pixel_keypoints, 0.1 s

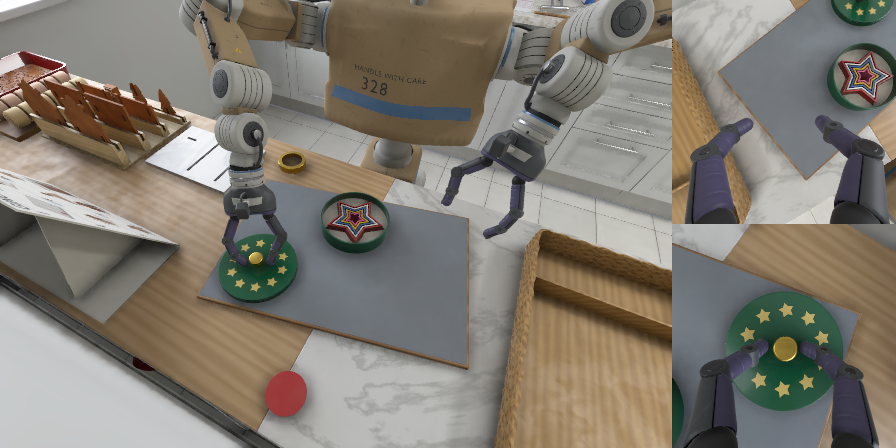R -153 67 627, 2 93 37, -100 4 -5, 36, tips 0 -27 146, 0 26 146. L 231 -17 562, -41 78 48, -60 -62 50, 73, tips 0 45 146, 0 -45 147. Base. Camera 1427, 1 -64 -77

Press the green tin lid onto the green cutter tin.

R413462501436549501404551501t500500500i500500500 L676393499608459501653510497t500500500i500499500 B500500500
